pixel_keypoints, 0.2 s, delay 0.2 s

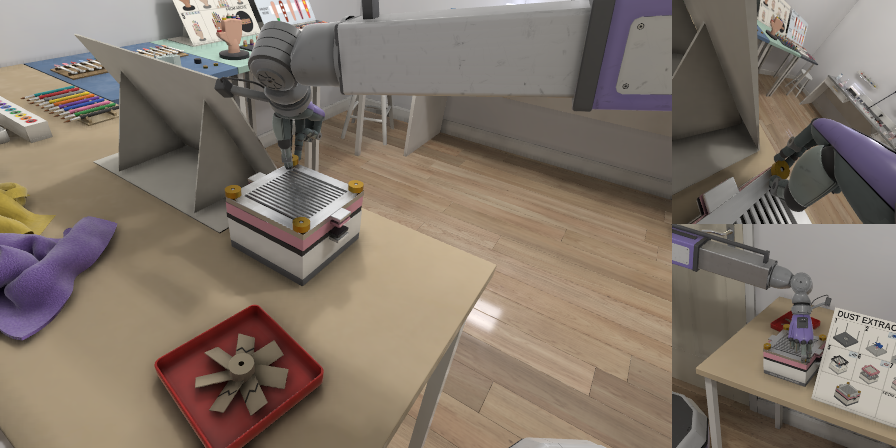R -81 -120 743, -5 81 58, 14 -57 81, 17, tips 15 31 122, 23 62 123, 6 64 123, -8 28 66, -17 31 57. Base. Camera 1216, 5 -81 -58

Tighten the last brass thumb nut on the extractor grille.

R454300499459407498451393499t500499500i500502500m500501500r500500501l500499501
